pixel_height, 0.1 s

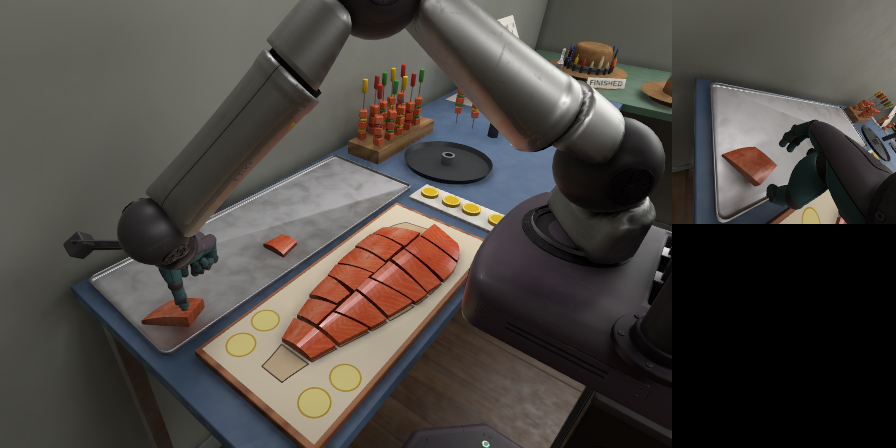R -233 495 522, -2 100 6, -13 -6 99, 57, tips 15 11 124, 24 83 126, 6 83 125, -10 40 66, -21 39 59. Base. Camera 571, 1 57 82, 100 -2 0

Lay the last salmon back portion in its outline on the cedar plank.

R172291060493526499501t500500500i500500500m500500500r500500500l500500500 B500500500
